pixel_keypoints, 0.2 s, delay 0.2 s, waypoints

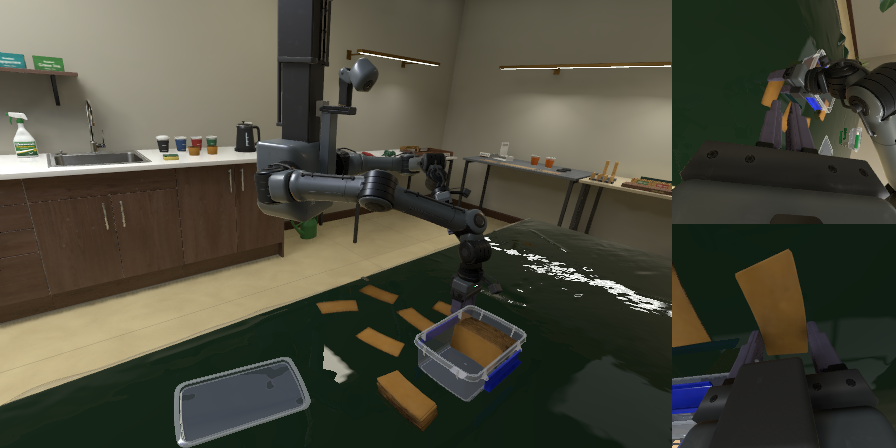R 379 271 1062, -6 94 34, 75 -18 64, 60. L 390 18 1179, 11 86 -50, -32 -44 -84, 12. Base. Camera 606, 6 -94 -34

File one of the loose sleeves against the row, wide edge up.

R631576497617636501630623495 L605463499 B500500500
